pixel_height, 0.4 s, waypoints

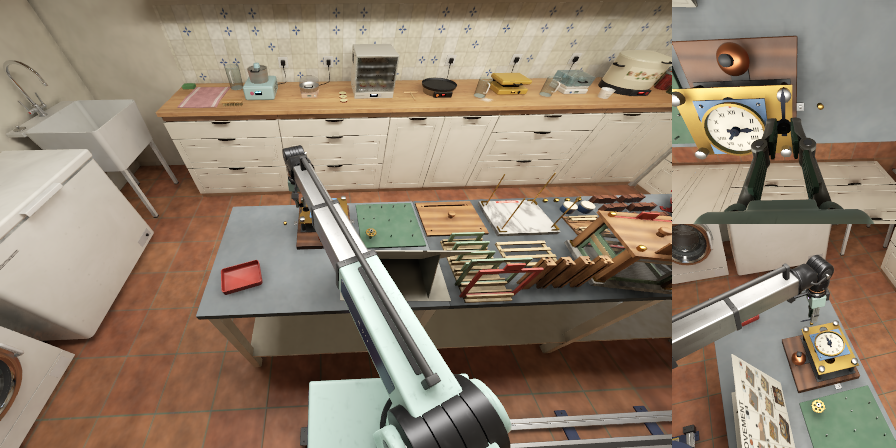R -149 726 782, 0 100 0, -100 0 -4, 17. Base. Head -2 48. Camera 900, 0 74 67, 100 0 0

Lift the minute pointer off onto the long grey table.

R283220104500500500483 B500500500
